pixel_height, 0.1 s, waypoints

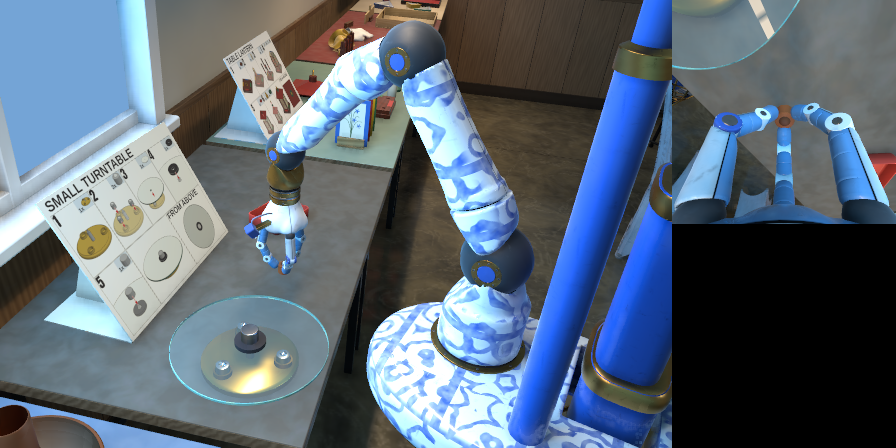R -66 693 1011, 0 100 0, -36 0 93, 19, tips 0 -16 147, 15 9 147, -16 9 146. Base. Camera 770, 3 51 86, 100 -6 0

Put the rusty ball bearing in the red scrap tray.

R281234085500502499486t500509496i489493494m511494494 B500500500
